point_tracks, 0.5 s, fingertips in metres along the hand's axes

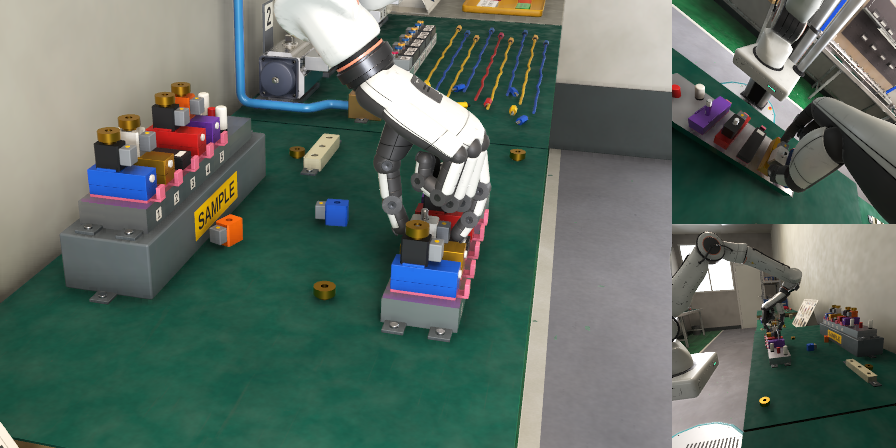R 111 -1 1030, -2 91 41, 98 11 -18, 29, tips 23 32 177, 22 100 178, 9 64 90, -14 60 79, -31 59 72. Base. Camera 517, 2 -91 -41
0: (437.5, 123.9, 0.981)
1: (409.3, 219.8, 1.034)
2: (451.2, 224.3, 1.026)
3 thumb: (0.023, 0.032, 0.177)
4 index: (0.022, 0.100, 0.178)
5 middle: (0.009, 0.064, 0.090)
6 ring: (-0.014, 0.060, 0.079)
7 little: (-0.031, 0.059, 0.072)
base: (0.000, 0.000, 0.000)

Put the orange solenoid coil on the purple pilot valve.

0: (438.0, 116.3, 0.977)
1: (408.2, 212.8, 1.031)
2: (453.3, 217.6, 1.021)
3 thumb: (0.021, 0.028, 0.177)
4 index: (0.021, 0.104, 0.178)
5 middle: (0.009, 0.061, 0.104)
6 ring: (-0.014, 0.056, 0.091)
7 little: (-0.030, 0.056, 0.083)
